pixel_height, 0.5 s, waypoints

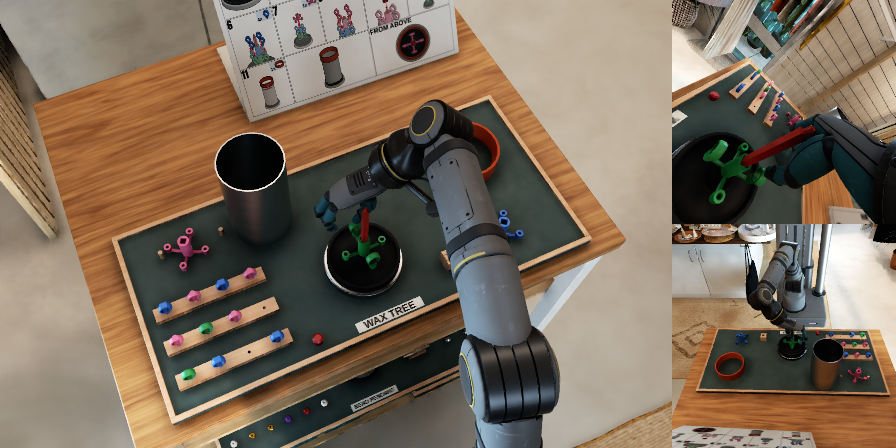R 8 860 469, -10 99 3, -97 -9 -21, 23, tips 13 21 104, 20 57 105, 5 56 106. Base. Camera 968, 0 88 47, 100 1 0

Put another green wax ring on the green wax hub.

R343216118500501499499t500500500i500500500m500500500 B500501500
